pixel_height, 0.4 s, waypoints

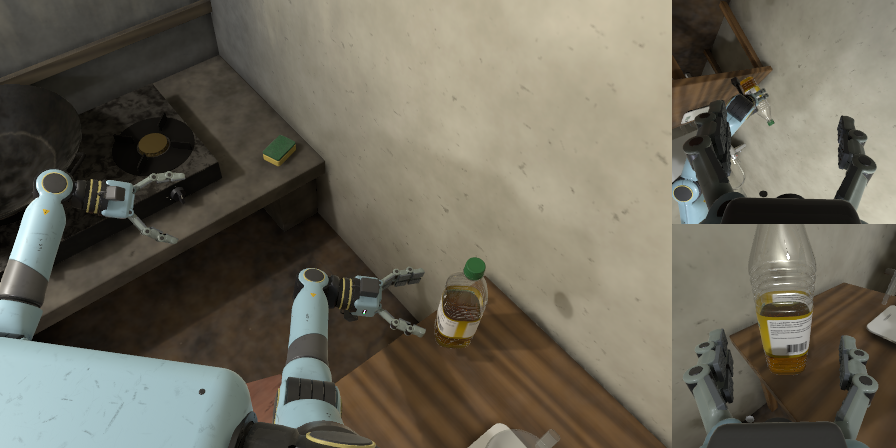R 169 1022 557, 98 19 -4, -4 1 -100, 104. L -319 895 705, 89 43 15, 11 -53 84, 104. Camera 1146, -1 80 60, 100 1 0

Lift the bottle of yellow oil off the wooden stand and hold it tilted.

R460309107499500500500 L180208250
